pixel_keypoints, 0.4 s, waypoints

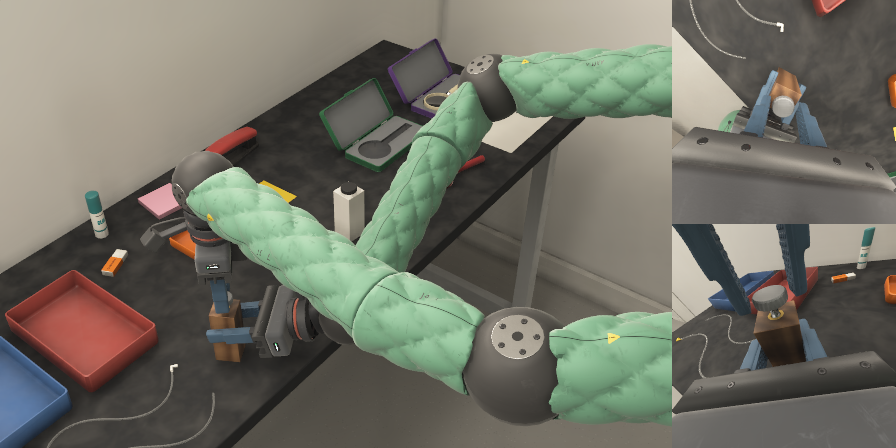R -182 157 1282, -96 10 26, 14 -63 77, 40. L -172 107 1241, 2 77 63, -9 -63 77, 37. Camera 986, -3 -78 -63

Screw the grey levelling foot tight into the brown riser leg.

R456640500380665503387631497 L377513501372593493401613508
